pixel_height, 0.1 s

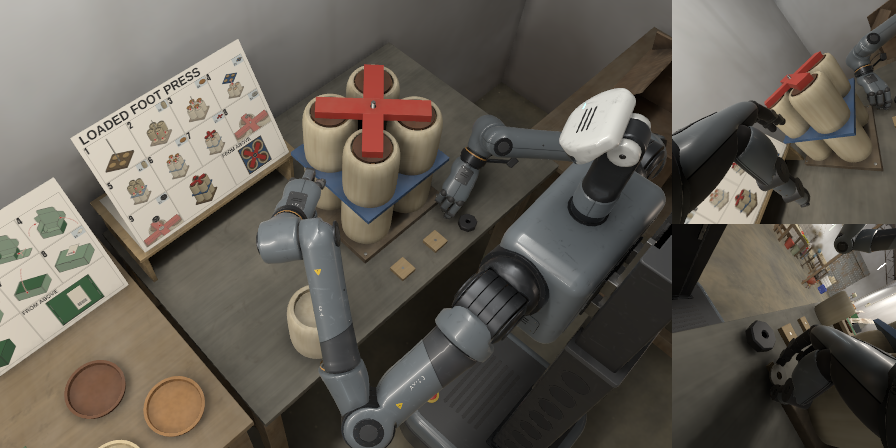R 286 1380 926, -25 97 7, -45 -6 -89, 17, tips 16 22 124, 25 67 125, 6 44 67, -13 42 59. L -49 1082 720, 2 94 35, -19 35 -92, 96, tips 17 13 122, 29 -106 123, 6 -107 124, -13 -40 66. Base. Camera 1399, 0 84 53, 100 0 0

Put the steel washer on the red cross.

R447204025500500500485t501505499i500495498m500500499r500501499 L309208317t500500500i500500500m500500500r500500500 B500500500
